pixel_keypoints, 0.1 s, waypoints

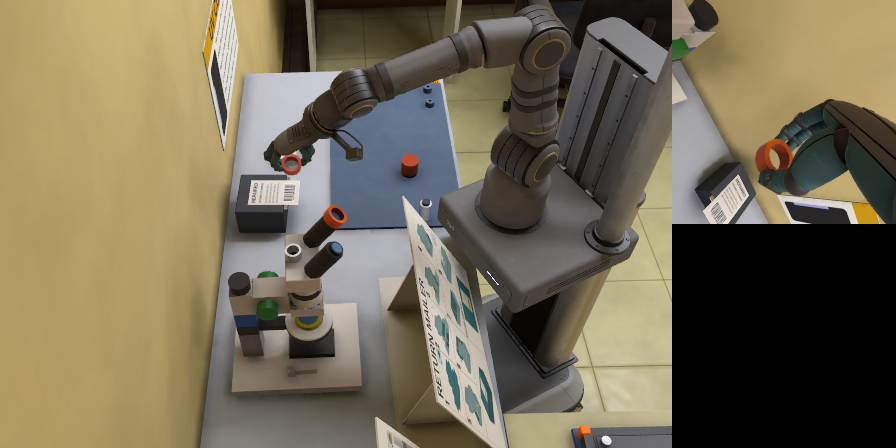R -82 -110 1251, -5 38 92, -98 15 -12, 29, tips 12 18 104, 17 59 105, 4 59 105. Base. Camera 1225, -3 -64 -76

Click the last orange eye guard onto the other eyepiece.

R468369445468418449448423446t501517496i500489497m500495499 B500500500
